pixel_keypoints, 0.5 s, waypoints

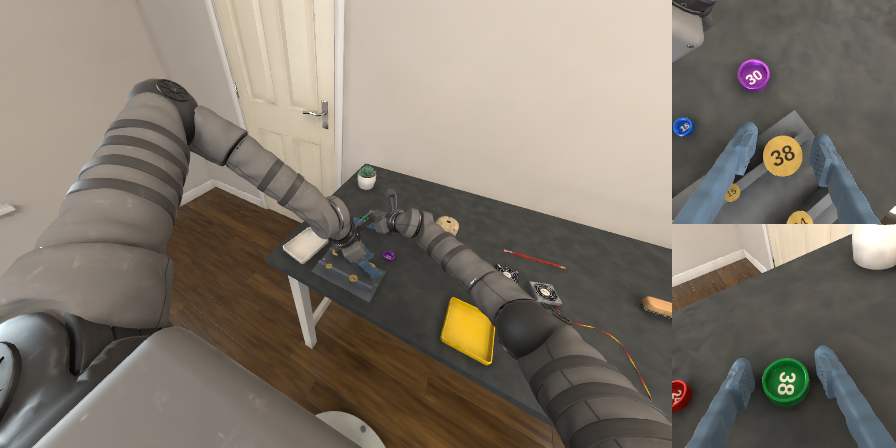R 111 -23 852, -47 -10 88, 83 -38 40, 60. L 106 121 670, 50 55 67, 23 66 -71, 52. Camera 592, 0 -73 -68

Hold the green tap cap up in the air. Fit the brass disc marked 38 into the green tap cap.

R549495502522495506534486497 L516531502537570513531549492
